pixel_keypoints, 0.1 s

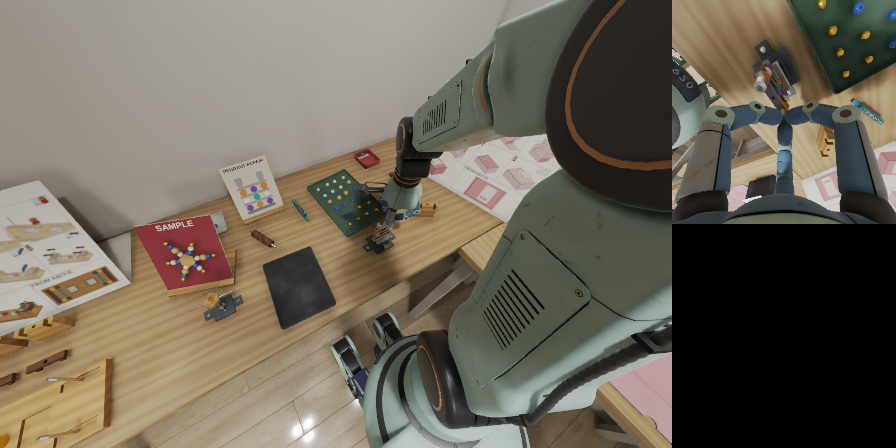R 155 -14 614, 1 57 82, 52 -71 48, 7, tips 0 -11 132, 10 5 132, -9 7 133. Base. Head -28 55. Camera 605, 0 -57 -82

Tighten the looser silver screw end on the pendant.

R566447501553494505557489496t500508495i486494489m512491489
